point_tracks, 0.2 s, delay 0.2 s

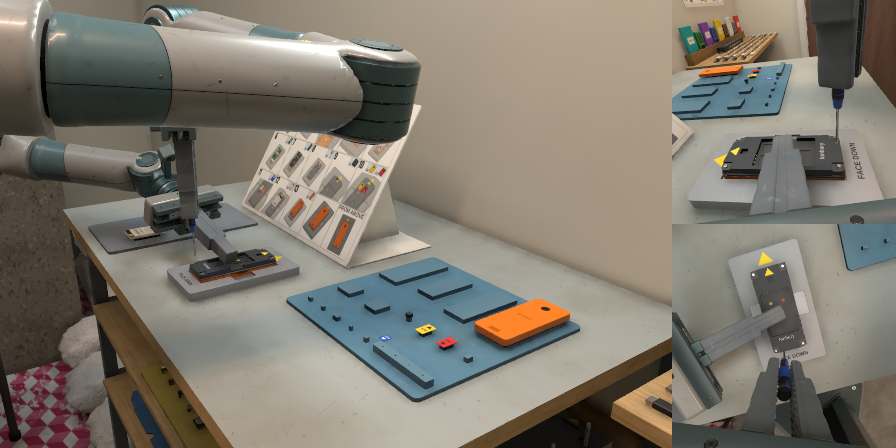R -225 -24 905, 0 94 33, 15 33 -93, 13. L -176 49 962, 65 54 -53, -73 23 -65, 0. Base. Camera 402, 0 -94 -33
0: (182.3, 129.8, 0.866)
1: (189.7, 204.4, 0.920)
2: (188.1, 210.8, 0.890)
10: (189.2, 213.4, 1.026)
11: (221.9, 254.3, 0.955)
12: (232.2, 251.1, 0.968)
base: (0.000, 0.000, 0.000)

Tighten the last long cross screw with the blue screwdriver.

0: (178.7, 133.4, 0.877)
1: (181.5, 208.8, 0.923)
2: (189.9, 211.3, 0.911)
10: (189.3, 213.5, 1.026)
11: (222.0, 254.4, 0.955)
12: (232.4, 251.3, 0.968)
